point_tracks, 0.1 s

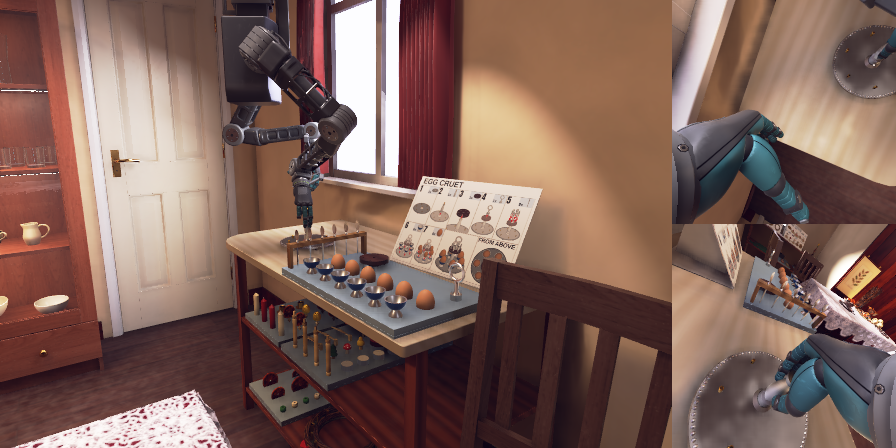R -107 -1 1703, 1 98 22, 12 21 -97, 18, tips 15 26 124, 24 60 125, 6 58 125, -10 40 65. L -155 -185 1978, -69 69 21, -72 -68 -14, 96, tips 15 12 123, 21 -106 124, 4 -106 125, -13 -107 122. Base. Camera 436, -1 -98 -21
0: (305.3, 190.5, 1.677)
1: (305.9, 221.5, 1.721)
2: (306.5, 223.7, 1.685)
3: (0.015, 0.026, 0.124)
4: (0.024, 0.060, 0.125)
5: (0.006, 0.058, 0.125)
6: (-0.010, 0.040, 0.065)
10: (318.1, 159.9, 1.954)
11: (289.2, 170.7, 1.970)
12: (308.9, 189.3, 1.987)
13: (0.015, 0.012, 0.123)
14: (0.021, -0.106, 0.124)
15: (0.004, -0.106, 0.125)
16: (-0.013, -0.107, 0.122)
base: (0.000, 0.000, 0.000)

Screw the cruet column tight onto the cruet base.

0: (305.1, 190.5, 1.677)
1: (306.7, 221.9, 1.714)
2: (305.2, 223.2, 1.693)
3: (0.016, 0.037, 0.121)
4: (0.023, 0.053, 0.123)
5: (0.006, 0.052, 0.123)
6: (-0.010, 0.040, 0.063)
10: (318.1, 160.0, 1.953)
11: (289.2, 170.8, 1.970)
12: (308.9, 189.3, 1.987)
